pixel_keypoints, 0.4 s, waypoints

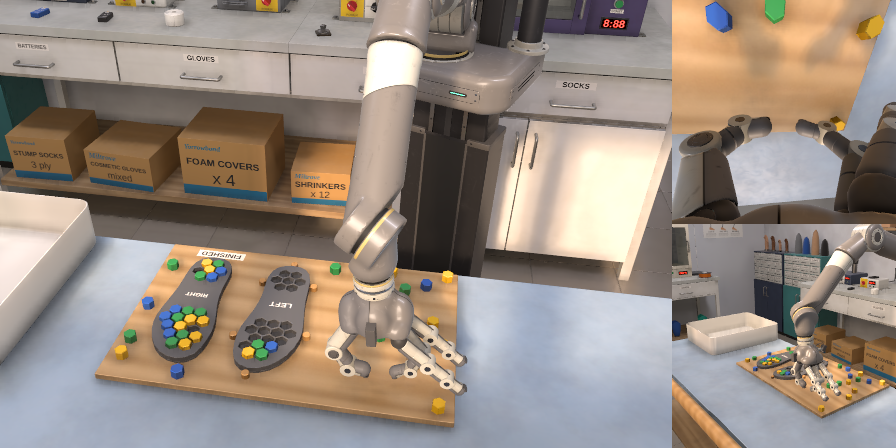R 71 241 1083, 9 83 55, 98 2 -18, 29, tips 0 -27 158, 30 125 157, 0 25 160, -30 124 157. Base. Camera 862, 1 -83 -56

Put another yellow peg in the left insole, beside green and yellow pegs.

R594666475581749476609752477t500500501i500500500m500501499r500500500 B500500500
